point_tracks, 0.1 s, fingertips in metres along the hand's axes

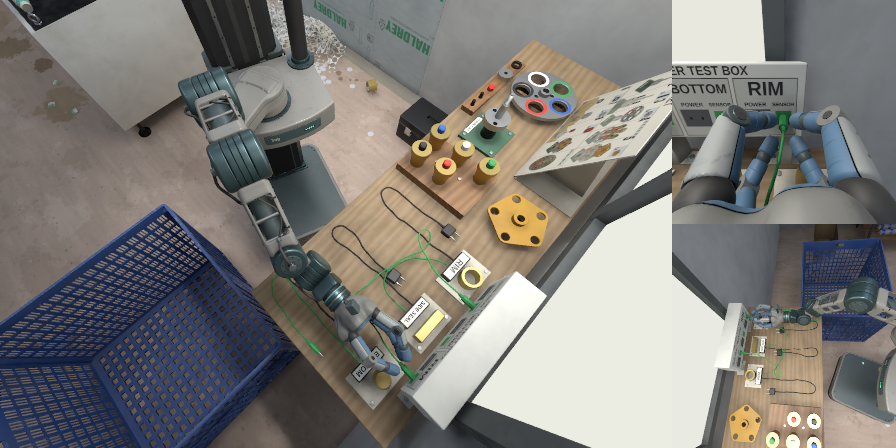R 124 281 637, 69 67 -26, -51 71 48, 30, tips 0 -25 158, 23 0 157, 0 24 157, -24 0 157. Base. Camera 834, -2 -39 -92
0: (354.0, 315.8, 0.668)
1: (402.9, 353.4, 0.625)
2: (388.2, 365.5, 0.649)
3 thumb: (0.000, -0.025, 0.158)
4 index: (0.023, 0.000, 0.157)
5 middle: (0.000, 0.024, 0.157)
6 ring: (-0.024, 0.000, 0.157)
base: (0.000, 0.000, 0.000)

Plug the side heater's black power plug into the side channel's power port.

0: (351.4, 312.9, 0.667)
1: (401.2, 349.3, 0.623)
2: (384.4, 363.4, 0.650)
3 thumb: (0.000, -0.028, 0.158)
4 index: (0.029, 0.000, 0.158)
5 middle: (0.000, 0.029, 0.158)
6 ring: (-0.028, 0.000, 0.158)
